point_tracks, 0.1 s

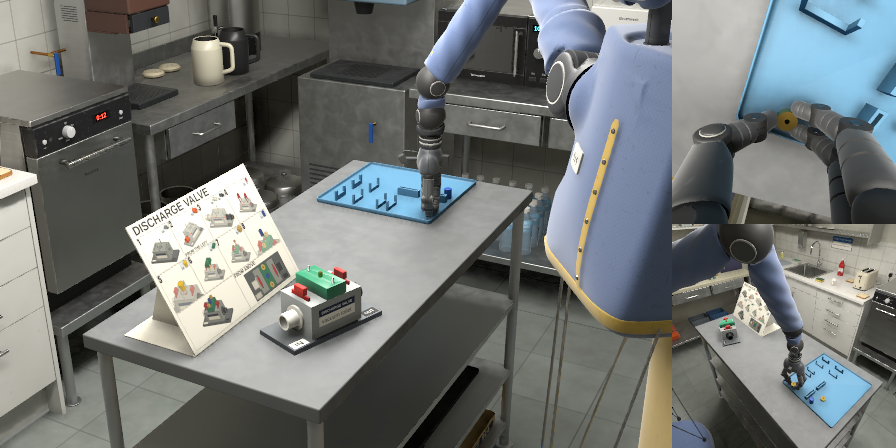R 257 -47 2559, 3 91 41, 18 -40 90, 14, tips 0 -18 175, 15 18 177, -15 18 177. Base. Camera 1025, -2 -91 -40
0: (428.9, 165.2, 2.511)
1: (427.7, 208.5, 2.544)
2: (428.8, 203.7, 2.575)
3: (0.000, -0.018, 0.175)
4: (0.015, 0.018, 0.177)
5: (-0.015, 0.018, 0.177)
base: (0.000, 0.000, 0.000)

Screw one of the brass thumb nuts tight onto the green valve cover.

0: (426.8, 161.2, 2.493)
1: (426.0, 203.9, 2.532)
2: (426.5, 201.1, 2.550)
3: (0.000, -0.007, 0.170)
4: (0.015, 0.008, 0.173)
5: (-0.015, 0.008, 0.174)
